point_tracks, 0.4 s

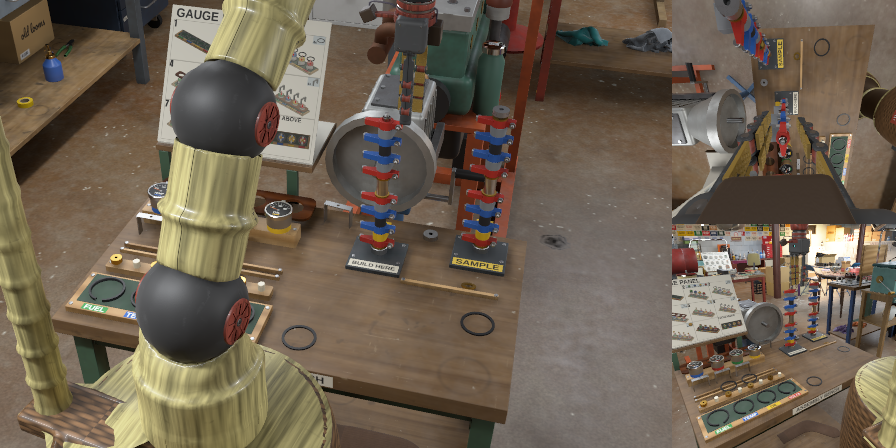R 129 -209 1454, -1 81 59, -24 57 -79, 41. Camera 1806, 2 -81 -59
0: (412.0, 43.1, 1.383)
1: (410.2, 98.3, 1.478)
2: (404.5, 114.0, 1.430)

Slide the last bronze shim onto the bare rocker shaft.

0: (441.8, 99.6, 1.416)
1: (432.1, 149.7, 1.512)
2: (439.6, 167.3, 1.463)
